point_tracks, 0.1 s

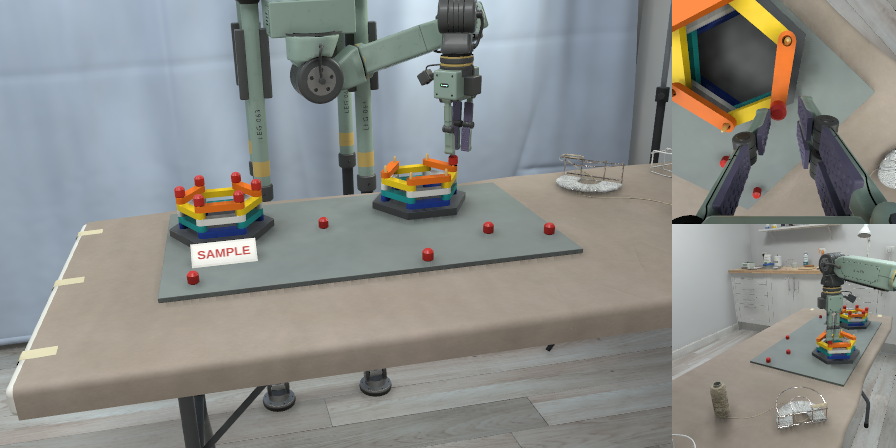R 238 -162 1352, 4 94 35, 66 -29 69, 27. Base. Camera 470, -4 -93 -36
0: (455.5, 81.4, 1.310)
1: (448.0, 144.5, 1.336)
2: (460.6, 139.7, 1.368)
base: (0.000, 0.000, 0.000)

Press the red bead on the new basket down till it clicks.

0: (458.4, 81.1, 1.318)
1: (450.9, 143.8, 1.344)
2: (463.4, 139.0, 1.376)
